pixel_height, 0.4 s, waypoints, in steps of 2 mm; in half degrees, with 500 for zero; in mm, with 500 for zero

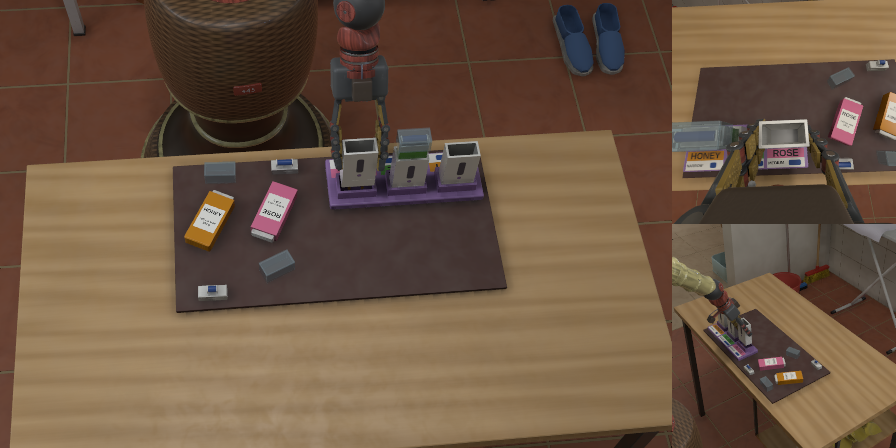R 97 1492 1013, 5 89 -46, -99 0 -10, 58. Camera 2442, 3 86 51, 100 -4 0

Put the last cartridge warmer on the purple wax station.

R358157472500500500491
